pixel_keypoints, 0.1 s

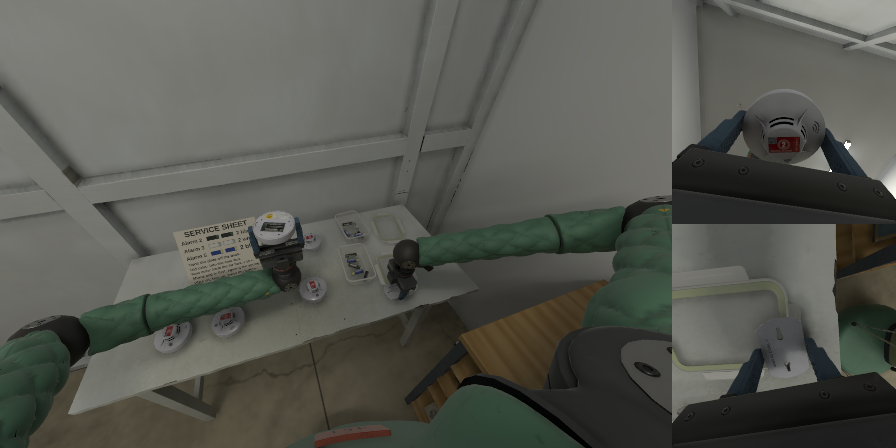R 224 238 828, 3 71 70, 30 66 -68, 58. L -149 9 552, 0 -74 -67, -96 20 -22, 99. Base. Head -17 42. Camera 758, 0 -74 -68

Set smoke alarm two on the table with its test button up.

R565568500557589484562602518 L446550500415510501460497498 B500500500 E501500
